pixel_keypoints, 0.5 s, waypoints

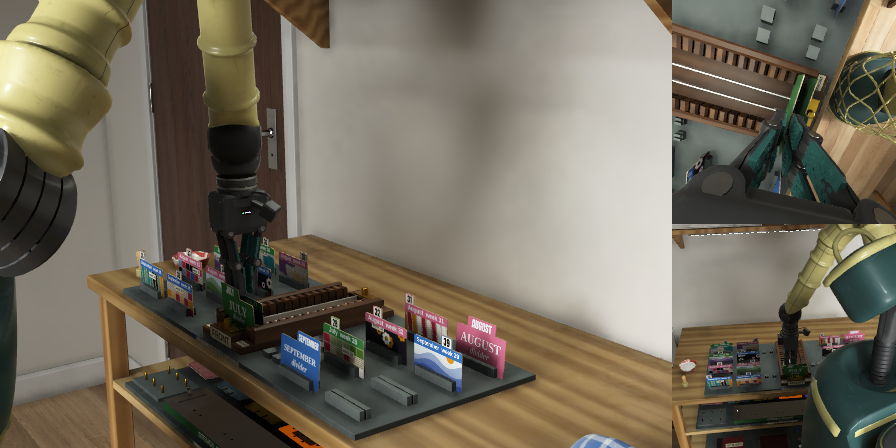R -152 91 1503, 2 97 24, -83 15 -55, 8. Camera 541, -2 -97 -24

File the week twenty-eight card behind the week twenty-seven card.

R419453477431562478412567476
